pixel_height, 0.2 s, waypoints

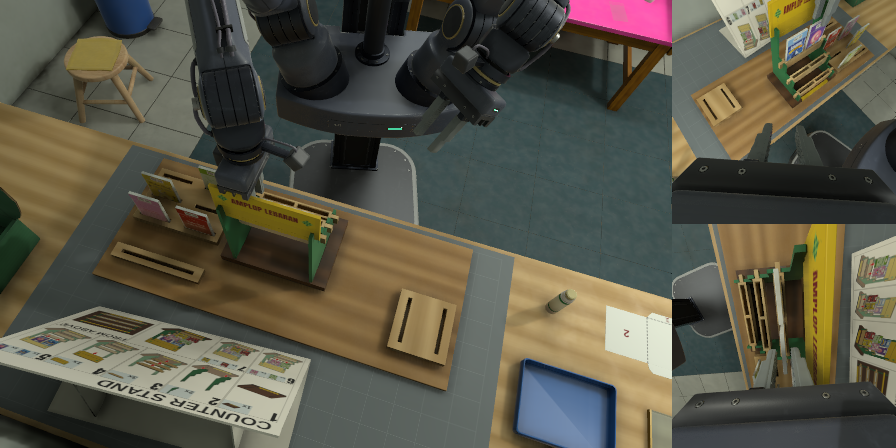R -108 657 411, 1 100 0, -30 0 -95, 19. L 184 600 497, -48 83 -28, -50 0 86, 31. Base. Camera 874, 4 88 48, 100 -5 0

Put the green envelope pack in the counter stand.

R244182237498500495500 L428136274 B500500500
